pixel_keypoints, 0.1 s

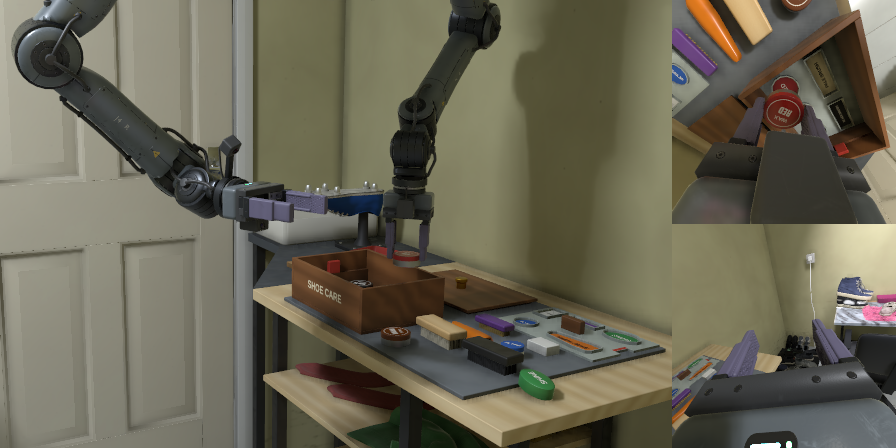R -49 -24 1272, 82 13 -55, -57 15 -81, 76. L 141 58 1680, -2 98 20, -97 -7 24, 54. Base. Camera 528, 2 -98 -20

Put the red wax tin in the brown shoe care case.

R406462500 L571458512553544511584548512
